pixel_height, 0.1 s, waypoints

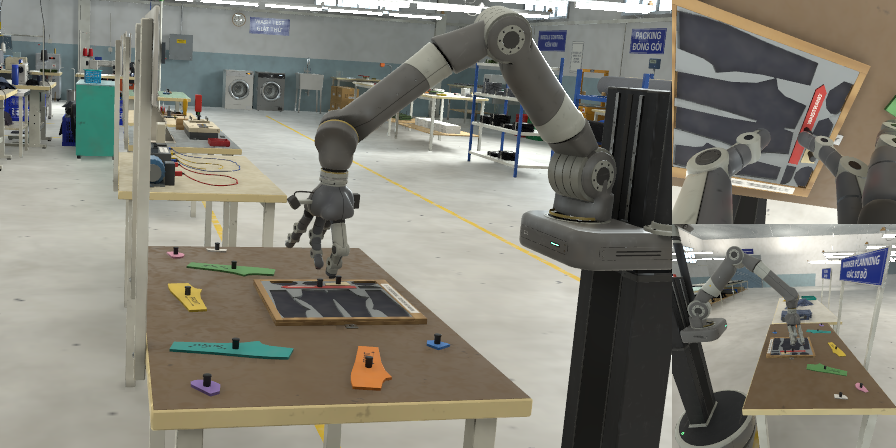R 4 444 1898, -4 100 6, -45 -7 89, 36, tips 0 -31 176, 30 123 159, 0 29 178, -30 123 158. Base. Camera 524, 1 19 98, 100 -6 0

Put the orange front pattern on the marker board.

R332272080500480500499t500500500i500503497m500500500r500502499 B500500500
